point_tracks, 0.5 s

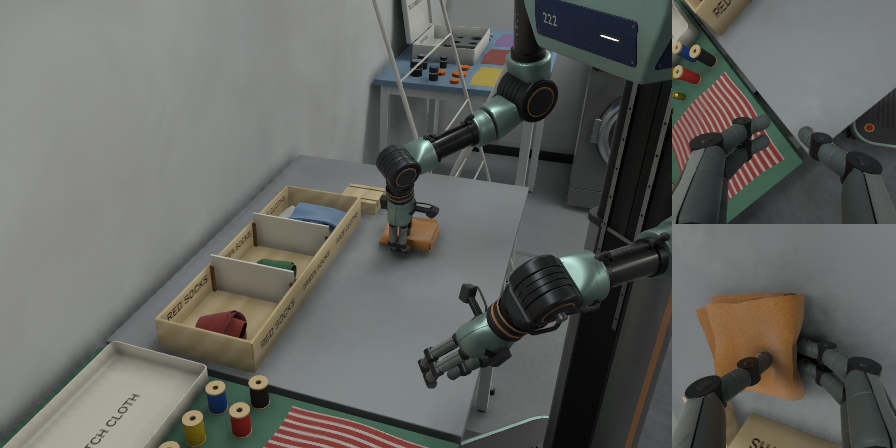R 158 33 1501, 14 63 76, -33 76 -57, 24, tips 0 -20 143, 12 22 145, -12 21 145. L 164 228 996, -45 61 65, 85 7 53, 29, tips 0 24 145, 12 -22 147, -12 -23 147. Base. Camera 800, -1 -87 -50
0: (400.2, 203.1, 1.409)
1: (406.0, 229.9, 1.513)
2: (400.8, 244.7, 1.488)
3: (0.000, -0.020, 0.143)
4: (0.012, 0.022, 0.145)
5: (-0.012, 0.021, 0.145)
10: (489.9, 333.0, 0.918)
11: (454.4, 371.4, 1.009)
12: (430.0, 373.1, 0.984)
13: (0.000, 0.024, 0.145)
14: (0.012, -0.022, 0.147)
15: (-0.012, -0.023, 0.147)
base: (0.000, 0.000, 0.000)

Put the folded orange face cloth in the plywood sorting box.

0: (400.0, 204.9, 1.411)
1: (405.3, 232.8, 1.512)
2: (403.1, 239.7, 1.502)
3: (0.000, -0.008, 0.141)
4: (0.012, 0.011, 0.144)
5: (-0.012, 0.010, 0.144)
10: (490.0, 332.8, 0.918)
11: (454.5, 371.2, 1.010)
12: (430.0, 372.9, 0.984)
13: (0.000, 0.023, 0.145)
15: (-0.012, -0.023, 0.146)
